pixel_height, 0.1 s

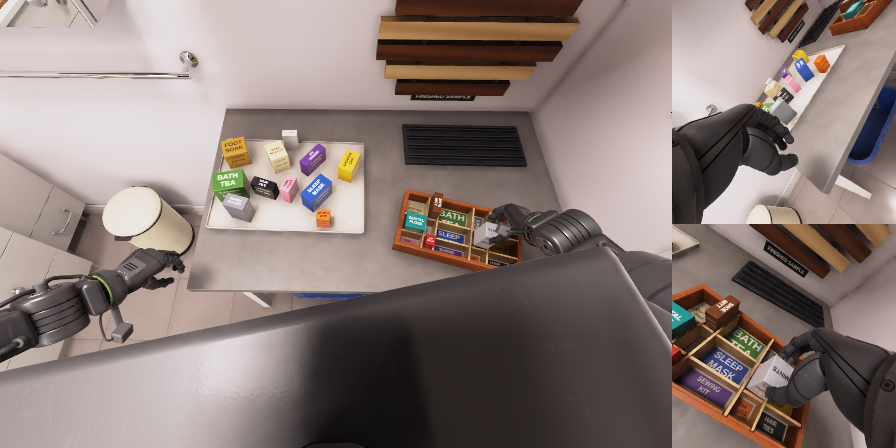R 364 623 261, -14 99 -6, 28 10 95, 36, tips 13 14 104, 20 63 105, 6 64 105, -9 36 47, -18 35 43. L -332 587 149, 4 99 9, -44 10 -89, 12, tips 13 -26 105, 20 -52 105, 6 -51 105, -9 -34 56, -18 -33 50. Base. Head -12 66. Camera 728, 0 91 41, 100 0 0

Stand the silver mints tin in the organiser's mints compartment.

R493230102500500500485t501515497i499493499m500493498r500500500l501499501 L172273141500500500499t500500500i500500500m500500499r500500500l500500500 B500500500 E500500
